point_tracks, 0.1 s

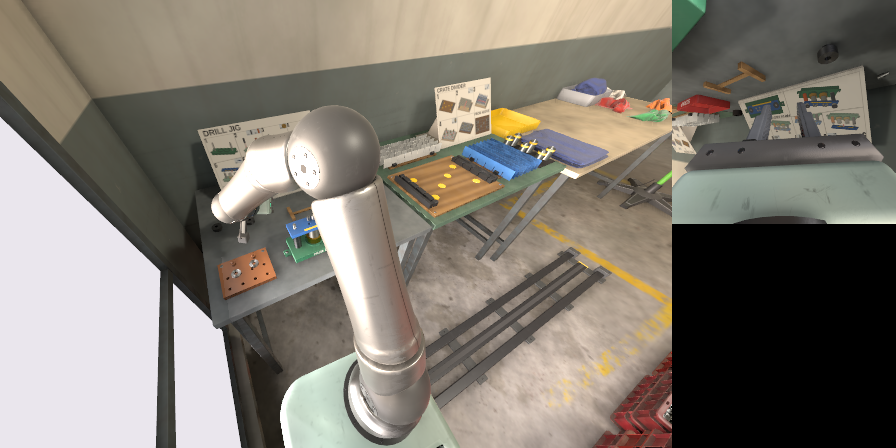R -239 -64 737, 2 -11 99, -100 0 2, 36. Base. Head -22 46. Camera 600, 0 -69 -72
0: (247.7, 204.6, 0.618)
1: (270.9, 203.7, 0.737)
2: (253.9, 203.7, 0.738)
base: (0.000, 0.000, 0.000)
head: (-0.381, 0.803)

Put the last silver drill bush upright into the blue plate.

0: (240.2, 204.9, 0.635)
1: (259.3, 202.9, 0.756)
2: (242.0, 204.6, 0.750)
head: (-0.379, 0.803)
